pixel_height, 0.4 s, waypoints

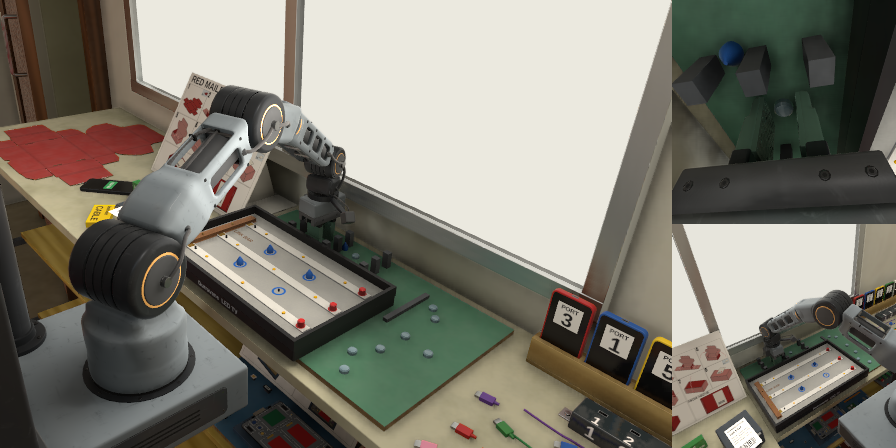R 7 668 1200, 0 100 0, -72 0 -70, 24. Base. Camera 698, 3 47 88, 100 -6 0

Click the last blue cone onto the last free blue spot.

R323218078500453500500 B500500500
